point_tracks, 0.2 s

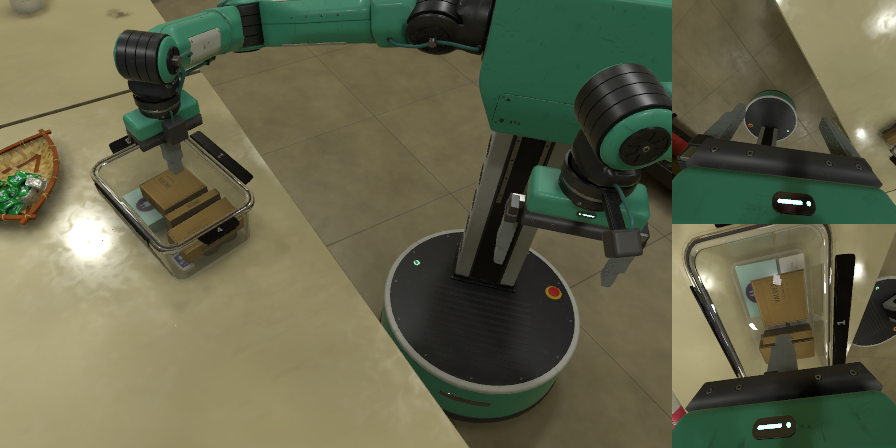R -277 -101 965, -2 68 74, 73 -49 47, 0. L 252 45 645, -1 66 75, -96 -21 17, 110. Camera 799, 1 -67 -75
0: (159.5, 106.6, 0.876)
1: (169.3, 166.8, 0.960)
2: (179.4, 161.7, 0.969)
10: (589.7, 187.6, 0.555)
11: (496.0, 249.5, 0.656)
12: (612.0, 274.1, 0.634)

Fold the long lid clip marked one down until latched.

0: (191.0, 92.8, 0.903)
1: (198.4, 152.0, 0.988)
2: (207.9, 147.1, 0.997)
10: (589.7, 185.9, 0.556)
11: (496.0, 248.1, 0.656)
12: (611.8, 272.7, 0.635)
